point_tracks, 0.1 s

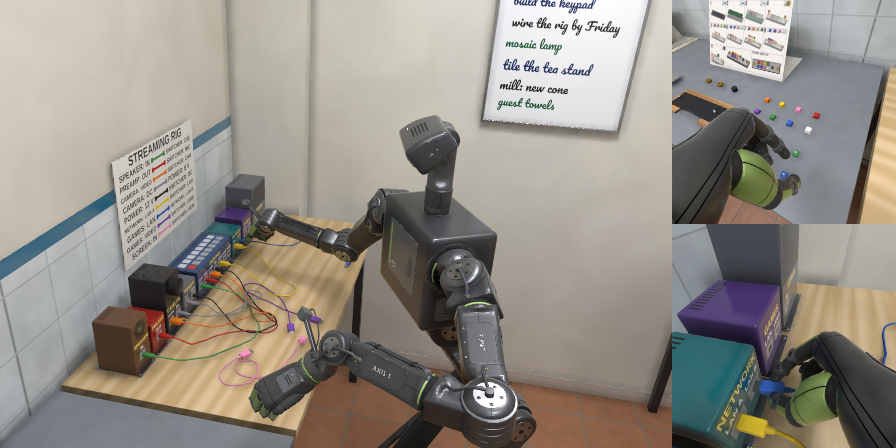R -324 61 2173, -61 64 47, 27 -39 88, 1, tips 17 36 124, 24 59 126, 7 45 62, -10 43 56, -22 41 51. L -146 367 1214, -31 62 72, 83 -20 53, 10, tips 15 -29 124, 15 -65 126, 6 -43 74, -10 -40 66, -21 -39 59. Base. Camera 1826, 4 -91 -42
0: (265.3, 218.6, 2.116)
1: (246.1, 240.6, 2.164)
2: (248.4, 238.2, 2.182)
3: (0.017, 0.036, 0.124)
4: (0.024, 0.059, 0.126)
5: (0.007, 0.045, 0.062)
6: (-0.010, 0.043, 0.056)
7: (-0.022, 0.041, 0.051)
10: (278.4, 375.6, 1.127)
11: (270.8, 398.0, 1.222)
12: (257.8, 403.2, 1.206)
13: (0.015, -0.029, 0.124)
14: (0.015, -0.065, 0.126)
15: (0.006, -0.043, 0.074)
16: (-0.010, -0.040, 0.066)
17: (-0.021, -0.039, 0.059)
base: (0.000, 0.000, 0.000)

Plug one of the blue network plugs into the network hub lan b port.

0: (264.0, 218.6, 2.116)
1: (244.8, 240.5, 2.164)
2: (246.9, 238.2, 2.181)
3: (0.021, 0.064, 0.111)
4: (0.022, 0.028, 0.110)
5: (0.007, 0.045, 0.063)
6: (-0.011, 0.043, 0.056)
7: (-0.021, 0.041, 0.052)
10: (278.4, 375.5, 1.128)
11: (270.7, 397.9, 1.222)
12: (257.8, 403.1, 1.206)
13: (0.014, -0.029, 0.124)
15: (0.006, -0.043, 0.073)
16: (-0.010, -0.040, 0.065)
